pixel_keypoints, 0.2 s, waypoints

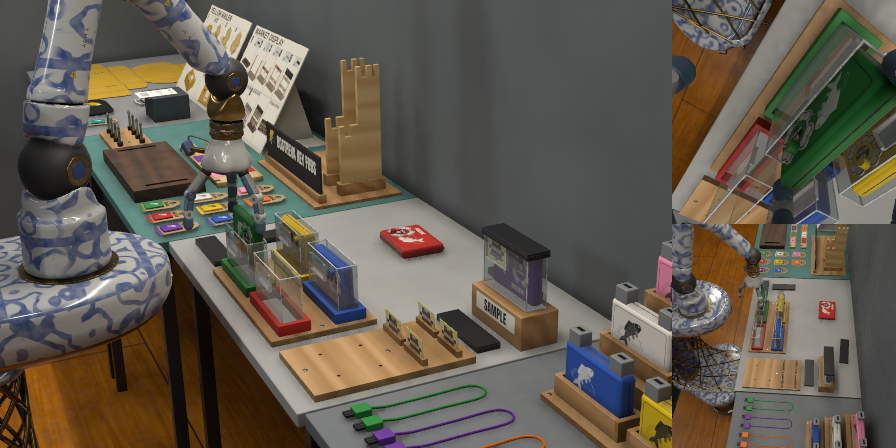R -196 -11 1861, -3 95 30, 89 -11 43, 133, tips 0 -71 147, 67 37 147, -66 37 147. Base. Camera 780, -4 -93 -35

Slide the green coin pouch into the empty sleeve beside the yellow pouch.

R390400502352502502429490501t500500500i497500501m502500501 B500500500
